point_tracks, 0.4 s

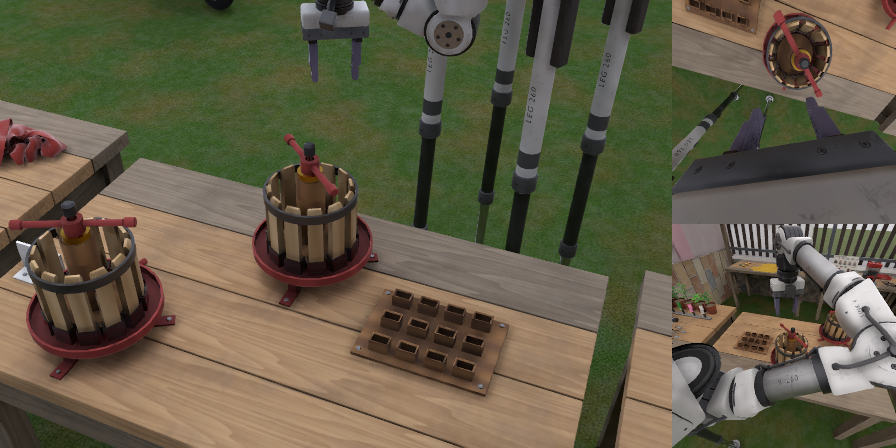R -2 -267 1305, 0 78 62, -99 7 -9, 60. Base. Camera 1016, -1 -78 -62
0: (333.7, 6.1, 1.230)
1: (356.3, 70.4, 1.309)
2: (311.3, 72.8, 1.302)
base: (0.000, 0.000, 0.000)

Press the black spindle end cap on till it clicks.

done
